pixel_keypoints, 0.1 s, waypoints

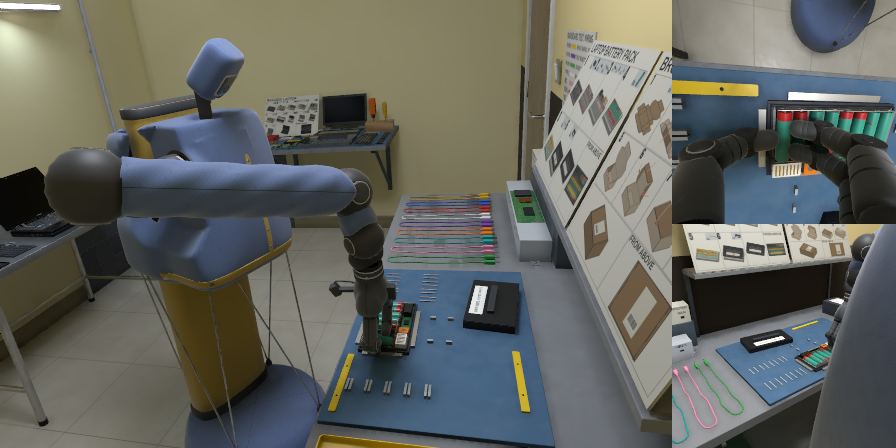R 91 251 1051, 14 85 51, 23 -53 82, 10, tips 0 -18 159, 15 15 160, -15 15 161. Base. Camera 1454, -10 -93 -36

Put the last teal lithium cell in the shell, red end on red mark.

R535605499540678497542660502t500496500i500504500m500504500 B500500500
